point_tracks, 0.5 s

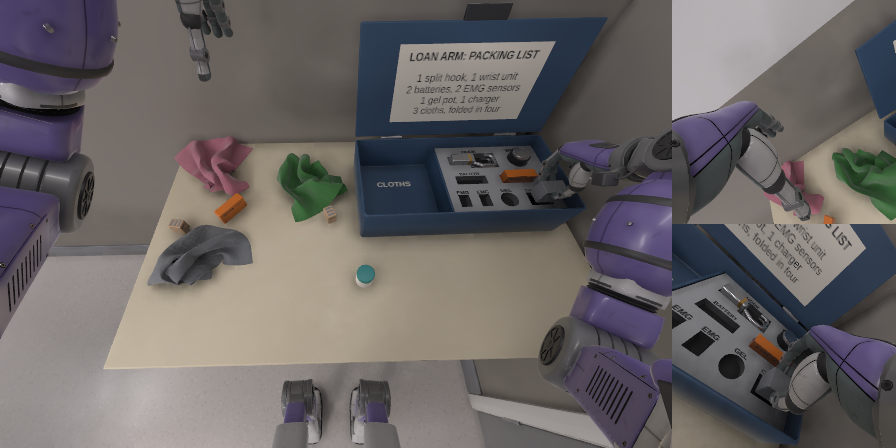R 452 -79 526, 15 49 86, -4 -87 50, 27, tips 15 26 124, 24 68 125, 6 68 125, -10 43 56. L -174 -252 361, 0 50 87, 0 87 -50, 96, tips 15 12 123, 21 -106 124, 4 -106 125, -13 -107 122. Base. Head 0 60. Camera 1284, 0 -50 -87
0: (594.8, 140.5, 0.423)
1: (557.6, 194.0, 0.514)
2: (547.1, 176.0, 0.538)
3: (0.015, 0.026, 0.124)
4: (0.024, 0.068, 0.125)
5: (0.006, 0.068, 0.125)
6: (-0.010, 0.043, 0.056)
10: (163.6, -83.8, 0.257)
11: (202.4, 69.5, 0.332)
12: (222.0, 27.0, 0.390)
13: (0.015, 0.012, 0.123)
14: (0.021, -0.106, 0.124)
15: (0.004, -0.106, 0.125)
16: (-0.013, -0.107, 0.122)
base: (0.000, 0.000, 0.000)
head: (-0.001, 1.049)

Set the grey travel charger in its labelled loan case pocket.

0: (590.6, 143.6, 0.428)
1: (552.8, 193.0, 0.524)
2: (545.8, 180.9, 0.540)
3: (0.017, 0.042, 0.120)
4: (0.023, 0.059, 0.123)
5: (0.006, 0.060, 0.122)
